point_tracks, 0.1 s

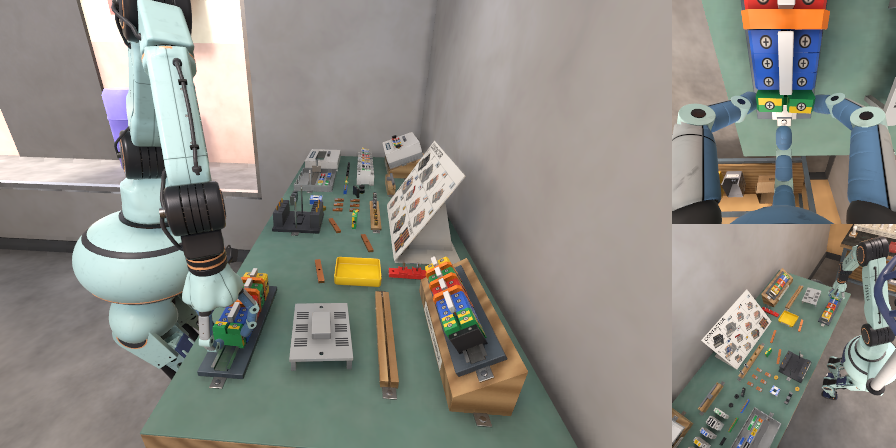R -204 201 593, 0 89 45, 83 25 -50, 46, tips 0 -36 147, 30 22 146, -17 10 142. Base. Camera 1328, 1 -90 -44
0: (210.7, 280.0, 0.538)
1: (210.6, 326.4, 0.609)
2: (234.4, 341.8, 0.576)
3: (0.000, -0.036, 0.147)
4: (0.030, 0.022, 0.146)
5: (-0.017, 0.010, 0.142)
base: (0.000, 0.000, 0.000)

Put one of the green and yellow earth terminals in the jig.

0: (212.3, 281.0, 0.546)
1: (213.5, 329.1, 0.612)
2: (233.2, 341.7, 0.584)
3: (0.000, -0.030, 0.145)
4: (0.026, 0.011, 0.145)
5: (-0.025, 0.014, 0.145)
